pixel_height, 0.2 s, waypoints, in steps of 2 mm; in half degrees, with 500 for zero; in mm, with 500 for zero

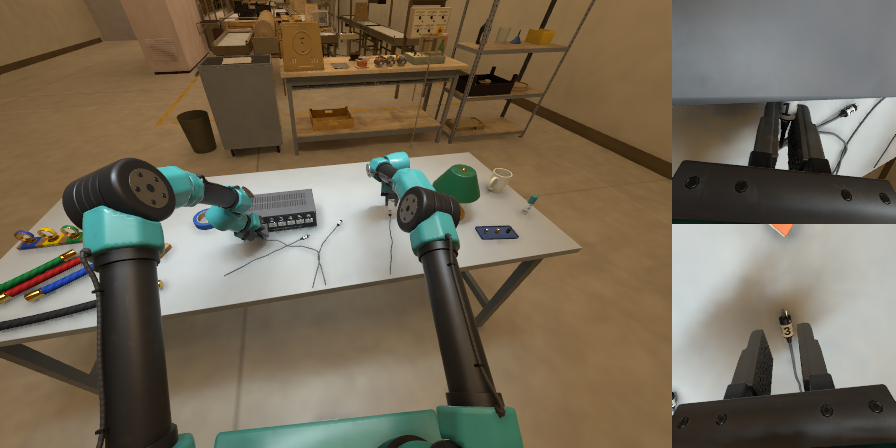R 236 660 834, 7 99 11, 99 -5 -15, 27. L -278 679 663, 42 83 38, 85 -50 15, 13. Camera 1506, 0 69 72, 100 0 0

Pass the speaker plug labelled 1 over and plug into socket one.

R390200423 L262231414501499501488
